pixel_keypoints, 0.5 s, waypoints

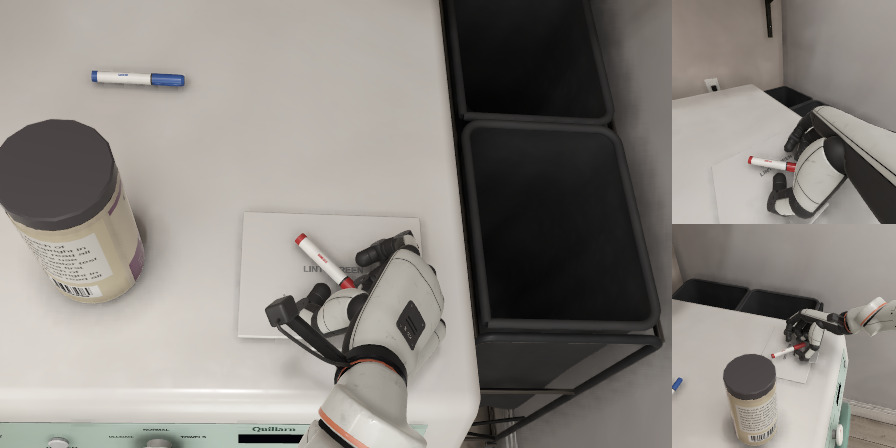R 6 58 830, -42 -10 90, 77 -57 29, 26, tips 23 31 156, 24 96 157, 9 62 105, -14 58 93, -31 57 84. Camera 779, 10 -45 -89

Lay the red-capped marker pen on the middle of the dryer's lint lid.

R576628391488599394536546402t500489520i497516519m500500500r500500500l501499500
